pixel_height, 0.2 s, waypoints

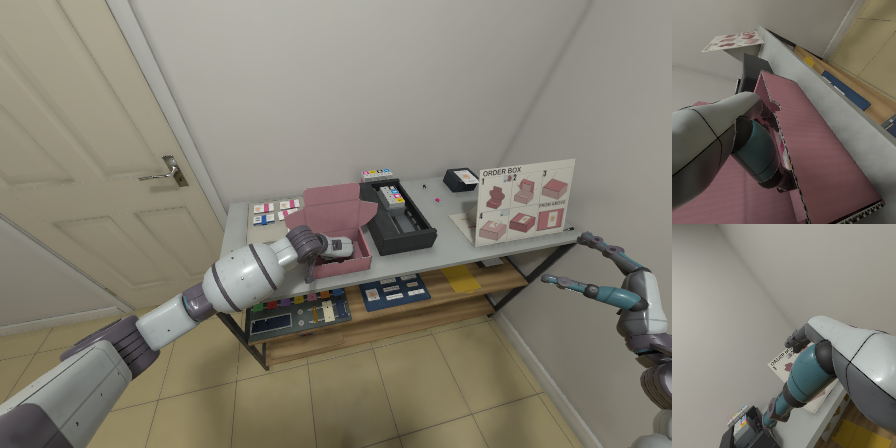R 548 427 313, -53 13 84, 76 -37 54, 119, tips 21 -14 152, 30 130 154, 6 130 154. L -1 673 530, -13 83 55, -98 -1 -21, 57, tips 21 -6 153, 21 -111 155, 9 -56 79. Base. Head 0 45. Camera 699, 0 70 71, 100 0 0

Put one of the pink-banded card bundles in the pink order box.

R570259273500500500500 L335252017500500499485t500495500i500506500m500501501 B500500500
